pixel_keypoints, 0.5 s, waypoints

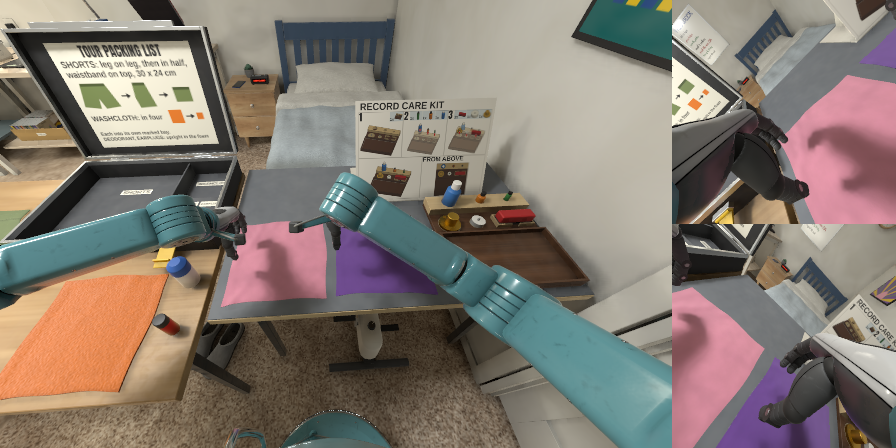R 0 17 576, 0 65 76, -4 -76 65, 64, tips 15 7 124, 21 86 126, 4 87 126. L -241 44 600, 0 65 76, 5 76 -65, 64, tips 15 -7 124, 21 -86 125, 4 -86 125. Base. Head 0 49. Camera 559, 0 -66 -75

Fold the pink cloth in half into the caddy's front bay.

R474485619477554604477511601t500500500i500501500m500500500 L388492561400558555407518550t500500500i500500500m500500500 B500500500
